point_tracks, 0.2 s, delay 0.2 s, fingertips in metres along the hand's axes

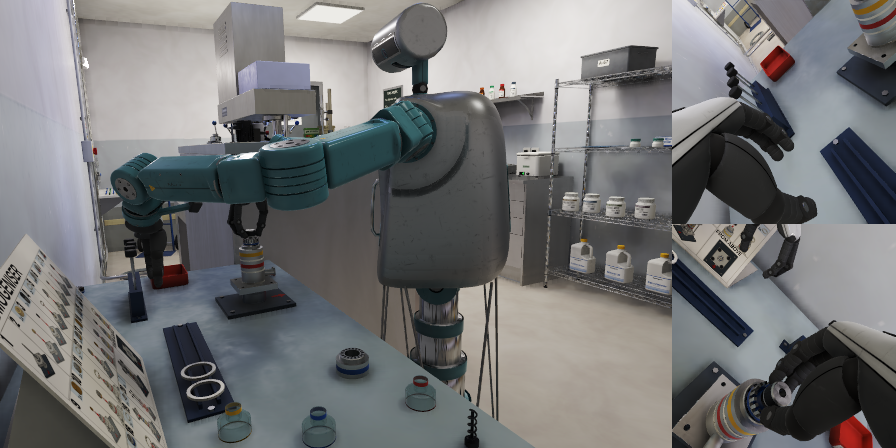R -211 20 1101, 4 98 18, -88 12 -46, 22, tips 14 29 124, 24 65 125, 6 65 125. L -351 100 868, 3 98 17, 44 14 -88, 52, tips 15 -13 125, 24 -80 126, 7 -80 126. Base. Camera 393, -3 -98 -18
0: (246.5, 182.7, 1.079)
1: (258.0, 230.0, 1.110)
2: (241.8, 232.1, 1.091)
3 thumb: (0.014, 0.029, 0.124)
4 index: (0.024, 0.065, 0.125)
5 middle: (0.006, 0.065, 0.125)
10: (149.2, 213.5, 0.847)
11: (157.4, 278.7, 0.836)
12: (154.2, 269.8, 0.899)
13 thumb: (0.015, -0.013, 0.125)
14 index: (0.024, -0.080, 0.126)
15 middle: (0.007, -0.080, 0.126)
base: (0.000, 0.000, 0.000)

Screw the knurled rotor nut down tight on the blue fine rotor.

0: (246.1, 181.9, 1.080)
1: (253.7, 228.7, 1.120)
2: (244.5, 231.9, 1.081)
10: (149.1, 213.6, 0.846)
11: (157.2, 278.9, 0.835)
12: (154.0, 269.9, 0.899)
14 index: (0.024, -0.081, 0.126)
